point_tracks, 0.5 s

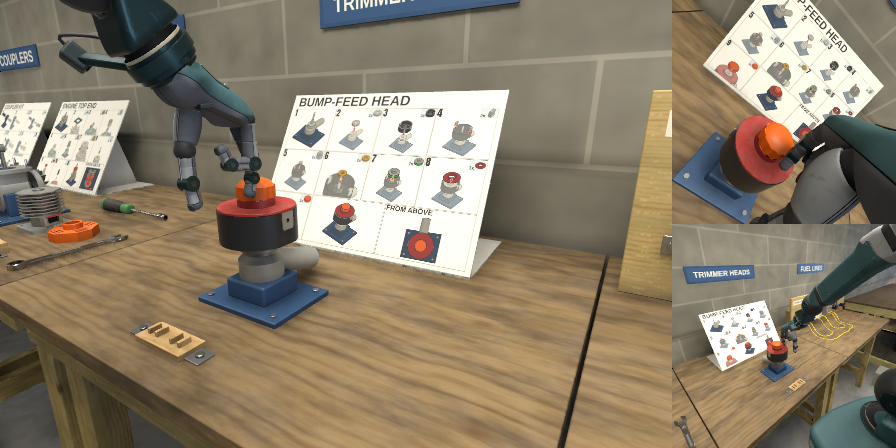R -125 -37 485, 5 97 26, 67 -22 71, 38, tips 15 9 125, 16 80 126, 6 43 73. Base. Camera 263, -2 -96 -29
0: (211.4, 77.9, 0.455)
1: (201.7, 194.4, 0.465)
2: (245.4, 185.8, 0.506)
3: (0.015, 0.009, 0.125)
4: (0.016, 0.080, 0.126)
5: (0.006, 0.043, 0.073)
base: (0.000, 0.000, 0.000)

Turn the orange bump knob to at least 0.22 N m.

0: (232.9, 81.9, 0.498)
1: (243.7, 187.8, 0.493)
2: (273.4, 178.8, 0.544)
3: (0.015, 0.009, 0.124)
4: (0.015, 0.086, 0.125)
5: (0.006, 0.043, 0.074)
base: (0.000, 0.000, -0.002)
